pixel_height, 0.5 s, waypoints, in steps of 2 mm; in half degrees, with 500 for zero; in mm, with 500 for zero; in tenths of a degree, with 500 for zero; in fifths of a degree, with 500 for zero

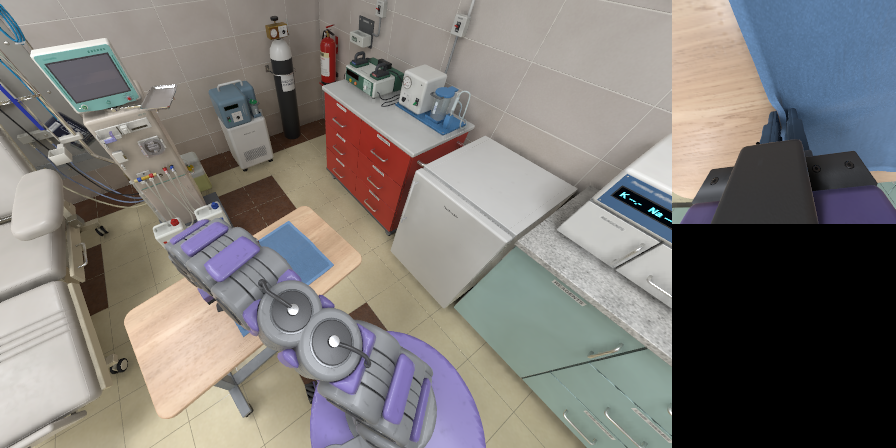R -383 884 348, -2 100 0, 75 2 66, 14. Base. Head -22 52. Camera 1749, 0 79 61, 100 0 0

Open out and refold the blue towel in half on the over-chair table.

R228297432500500500491 B500500500
